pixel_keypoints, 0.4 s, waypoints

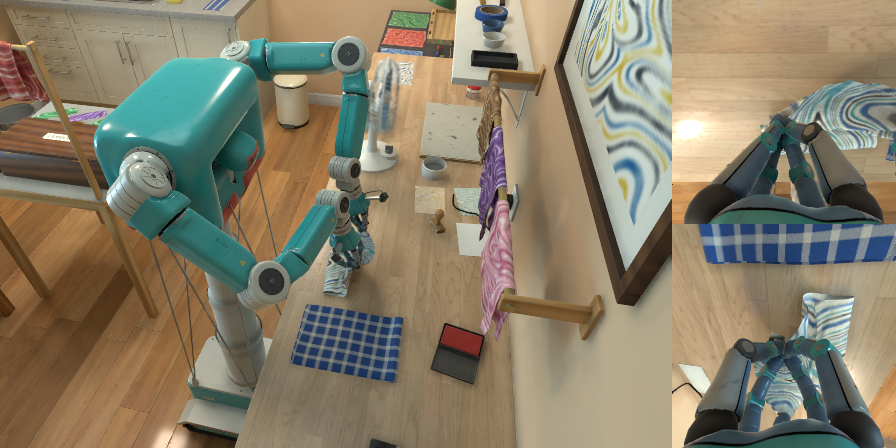R 46 105 1328, 26 73 63, -52 -44 73, 4, tips 0 -9 121, 9 0 120, 0 9 120, -9 0 120. L 78 9 1427, 25 74 62, 53 44 -73, 0, tips 0 4 124, 6 0 128, 0 -6 128, -6 0 127. Base. Camera 2011, -1 -73 -69

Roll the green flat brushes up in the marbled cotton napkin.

R492504503506553504503549500t500508496i490500495m500490494r511500494 L504453504517501503513498503t500486491i473500485m500527485r526500485 B500500500
